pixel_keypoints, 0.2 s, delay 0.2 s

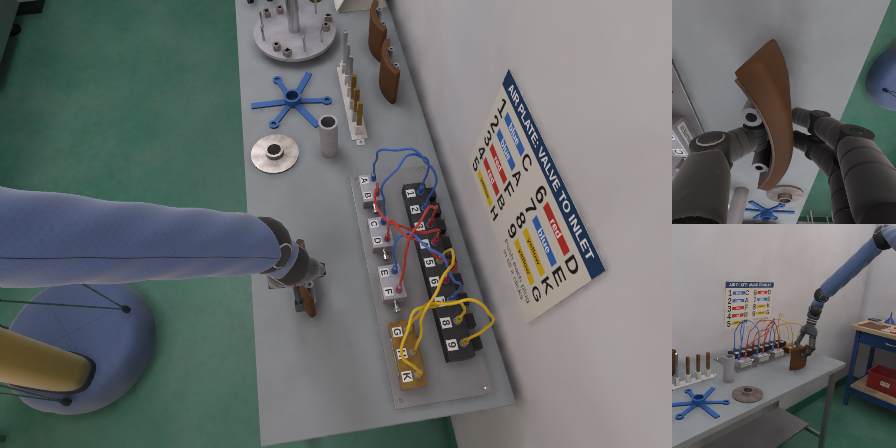R -93 120 1003, -4 19 98, -99 13 -6, 11, tips 0 -17 175, 15 16 178, -15 16 177. Base. Camera 1041, -1 -47 -88

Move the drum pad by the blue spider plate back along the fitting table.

R457568502464574501455576502t500520491i500483493m500484493 B500500500
